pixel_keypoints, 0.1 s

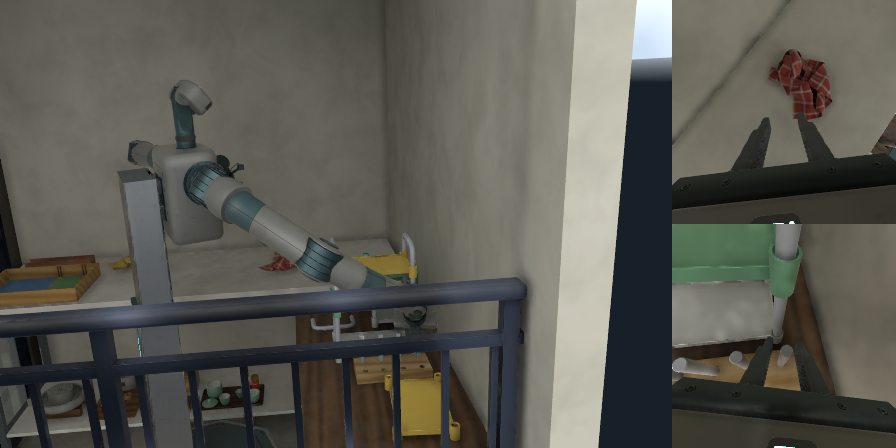R 264 378 1897, 16 59 79, 98 0 -19, 37. L -406 -50 2618, 33 76 55, 75 14 -65, 46. Base. Camera 972, -5 -96 -27

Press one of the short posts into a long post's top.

R578647500577672498583673502 L397450500 B500500500
